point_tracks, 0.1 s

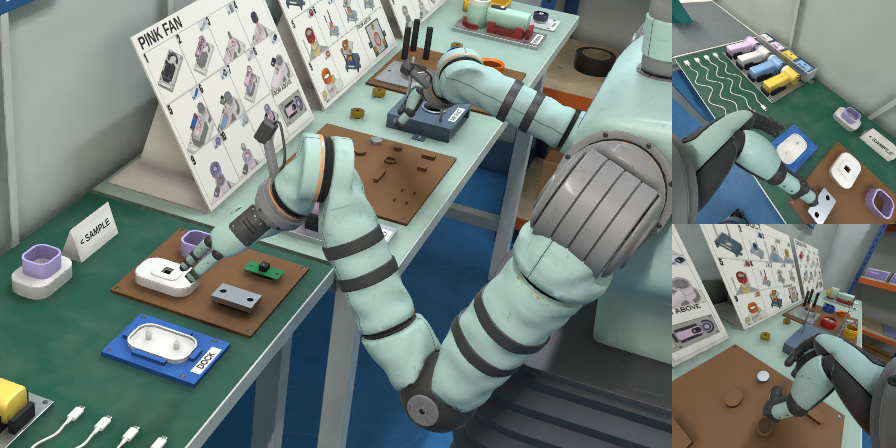R 108 -187 2006, -62 62 48, 20 -47 86, 21, tips 13 15 90, 14 61 92, 5 36 62. L -145 23 1378, -32 19 93, 69 -63 36, 81, tips 13 10 103, 18 -89 104, 3 -90 105. Base. Camera 897, 10 -86 -50
0: (439.9, 72.6, 1.948)
1: (393.5, 122.8, 1.988)
2: (397.1, 114.1, 2.023)
3: (0.013, 0.015, 0.090)
4: (0.014, 0.061, 0.092)
5: (0.005, 0.036, 0.062)
10: (240.5, 224.0, 1.266)
11: (246.1, 216.3, 1.396)
12: (186.9, 268.4, 1.359)
13: (0.013, 0.010, 0.103)
14: (0.018, -0.089, 0.104)
15: (0.003, -0.090, 0.105)
base: (0.000, 0.000, 0.000)

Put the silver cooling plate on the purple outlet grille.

0: (443.1, 77.7, 1.970)
1: (398.5, 128.2, 2.012)
2: (402.2, 119.3, 2.047)
3: (0.013, 0.016, 0.090)
4: (0.014, 0.062, 0.091)
5: (0.005, 0.036, 0.063)
10: (240.2, 224.1, 1.266)
11: (245.9, 216.4, 1.396)
12: (186.7, 268.6, 1.359)
